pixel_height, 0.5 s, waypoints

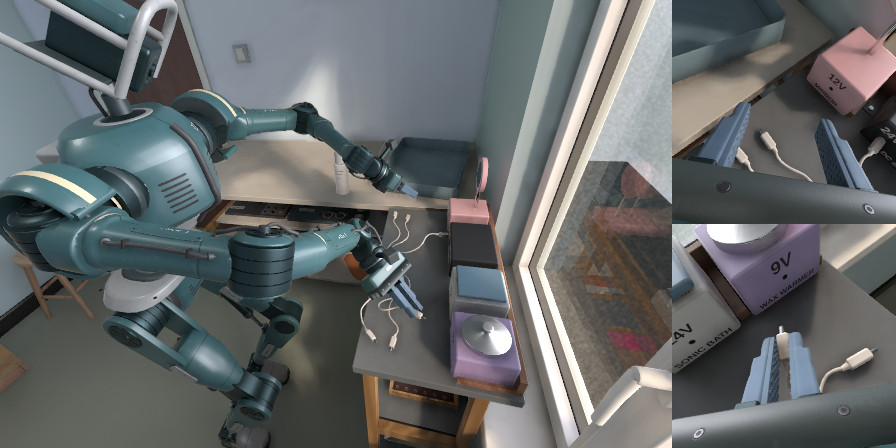R 115 564 432, 56 65 -51, -67 0 -74, 11. L 171 497 830, 69 67 28, 39 -1 -92, 60. Base. Camera 620, -6 59 80, 100 10 0

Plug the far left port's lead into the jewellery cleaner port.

R412287050501461500495 L406188123 B500500500
